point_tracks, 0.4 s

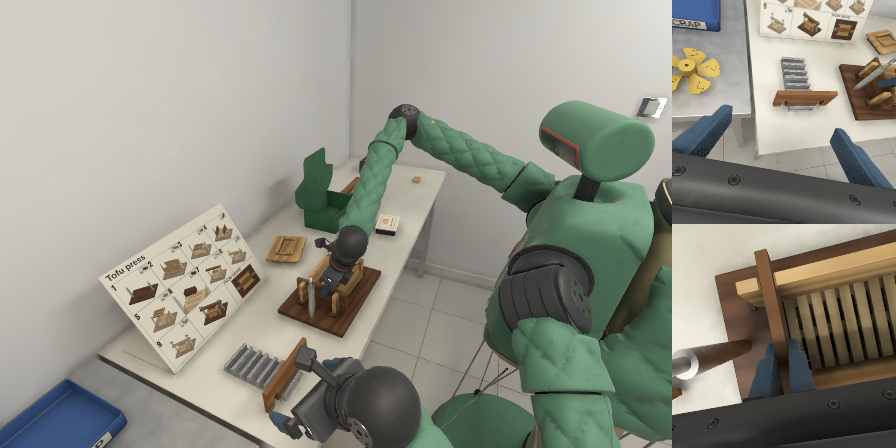R -30 200 1009, -34 72 61, 44 -45 78, 11. L -52 278 561, -51 31 80, 67 -43 60, 110. Base. Camera 753, 0 -87 -50
0: (338.6, 263.8, 0.936)
1: (322.4, 292.7, 0.997)
2: (327.3, 286.4, 1.021)
10: (341.8, 397.4, 0.465)
11: (330.1, 363.0, 0.600)
12: (273.2, 420.3, 0.522)
base: (0.000, 0.000, 0.000)

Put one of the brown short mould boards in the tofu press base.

0: (338.5, 264.0, 0.936)
1: (320.5, 295.3, 0.988)
2: (329.0, 284.3, 1.030)
10: (341.8, 397.4, 0.465)
11: (330.0, 363.1, 0.600)
12: (273.1, 420.3, 0.522)
